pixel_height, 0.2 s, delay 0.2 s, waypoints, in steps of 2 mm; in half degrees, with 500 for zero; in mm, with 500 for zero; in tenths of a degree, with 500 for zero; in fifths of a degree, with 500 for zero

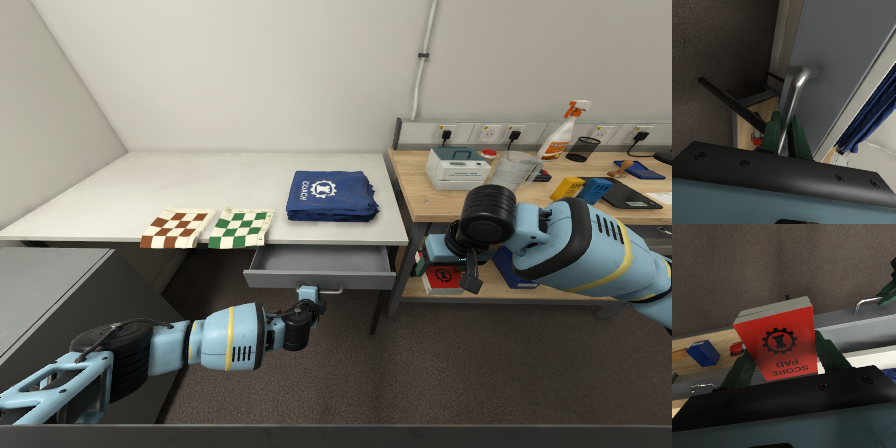R 235 424 311, 1 98 21, -100 1 -1, 73. L -57 642 391, 18 56 81, 1 -82 57, 12. Base. Head 0 42. Camera 1415, 0 67 74, 100 0 0

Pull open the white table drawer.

R437270496500500500490 L317296387500501501489 B500500500 E499500
